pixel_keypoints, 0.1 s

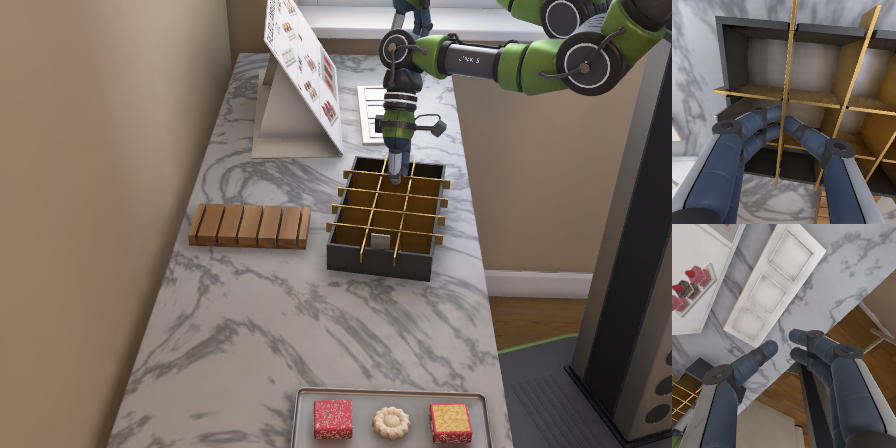R 156 -380 1700, 0 81 59, 74 -40 54, 12, tips 0 -15 145, 12 14 146, -12 14 146. L 115 -90 1499, 2 74 67, -18 67 -72, 0, tips 0 6 144, 12 -8 146, -12 -8 146. Base. Camera 1725, 0 -80 -59

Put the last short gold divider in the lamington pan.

R574154500567237501575233499t500500500i500499500m500499500 L560354502557438500560425503t500473483i500524486m500523487 B500500500
